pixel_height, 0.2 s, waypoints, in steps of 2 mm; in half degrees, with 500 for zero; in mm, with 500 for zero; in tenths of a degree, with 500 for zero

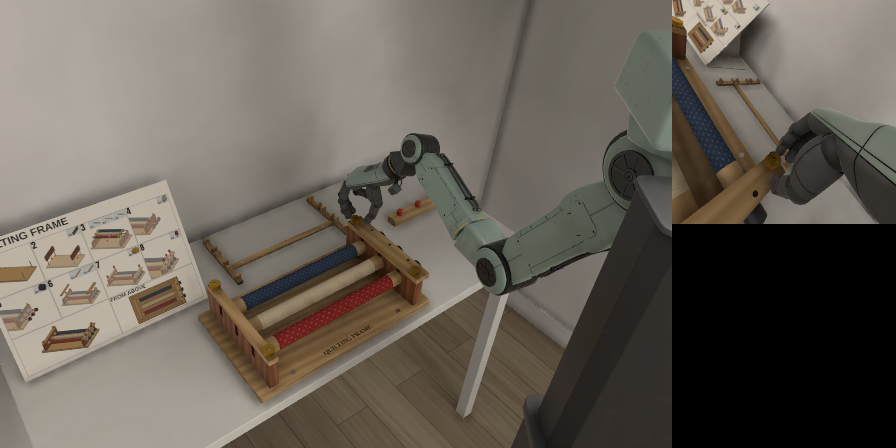R 95 924 1179, -2 100 2, -87 -3 48, 31, tips 19 31 148, 31 81 150, 8 81 150, -13 48 78. Base. Camera 1871, 2 63 78, 100 -4 0

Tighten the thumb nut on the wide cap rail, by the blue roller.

R353211474500500501499t500500500i500499500m500500500r500500501 B500500500
